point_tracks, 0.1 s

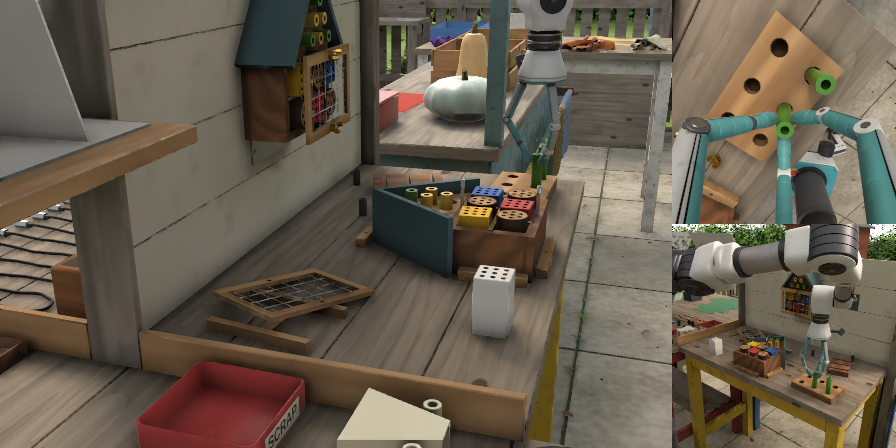R 381 -125 1451, 3 94 34, 97 6 -25, 17, tips 0 -14 199, 14 8 199, -13 8 200. Base. Camera 1310, -2 -94 -34
0: (539.9, 93.8, 1.411)
1: (526.0, 156.6, 1.456)
2: (546.3, 157.3, 1.446)
3: (0.000, -0.014, 0.199)
4: (0.014, 0.008, 0.199)
5: (-0.013, 0.008, 0.200)
base: (0.000, 0.000, 0.000)

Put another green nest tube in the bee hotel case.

0: (539.9, 93.8, 1.411)
1: (530.3, 156.7, 1.454)
2: (541.9, 157.2, 1.448)
3: (0.000, -0.009, 0.199)
4: (0.015, 0.008, 0.199)
5: (-0.012, 0.008, 0.200)
